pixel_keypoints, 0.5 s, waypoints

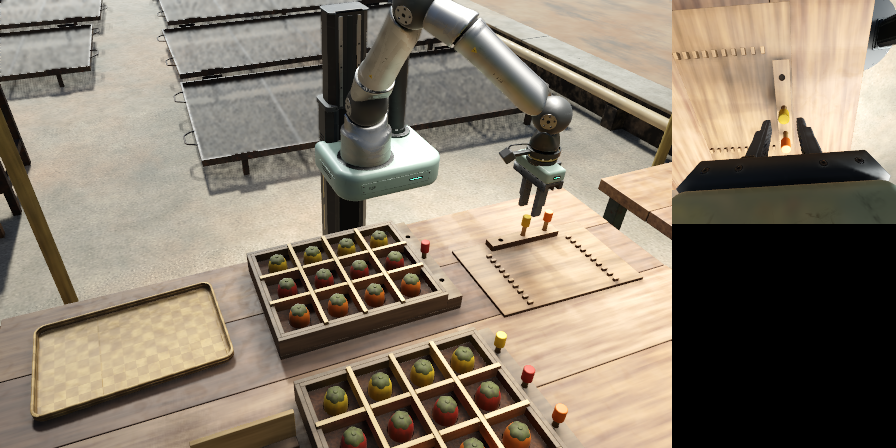R 442 -41 1226, 1 81 59, -34 -55 76, 36. Base. Camera 802, -1 -81 -59

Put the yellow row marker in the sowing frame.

R699427520696503517680482521 B500500500
